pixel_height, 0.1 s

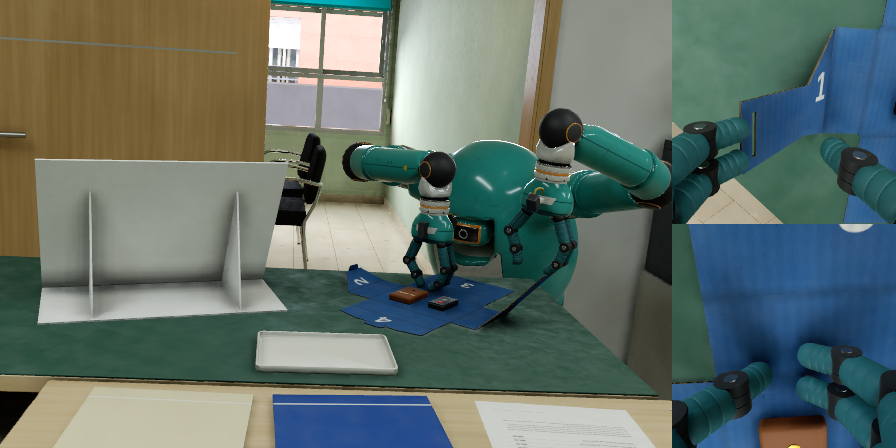R 214 430 1449, 0 100 -1, 79 -1 -61, 15, tips 0 -16 143, 12 17 145, -12 15 145. L 372 322 1260, -6 100 4, -79 -7 61, 44, tips 0 32 145, 12 -29 146, -12 -30 146. Base. Camera 447, 1 21 98, 100 -6 0

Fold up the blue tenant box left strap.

R425287005501500500508t500496502i500503502m500504502 L517250136494500492483t500501500i500506499m500507499 B500500500
